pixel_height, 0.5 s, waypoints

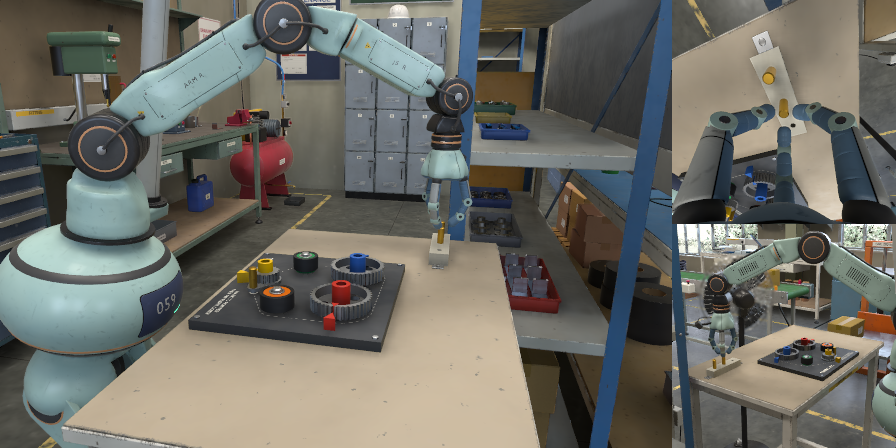R 222 283 1042, 0 100 0, 45 0 -89, 24, tips 0 -20 147, 17 10 146, -17 10 147. Base. Camera 359, 0 27 96, 100 0 0

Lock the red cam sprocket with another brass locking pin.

R440228055500500500501t500500500i500500500m499500500 B500500500
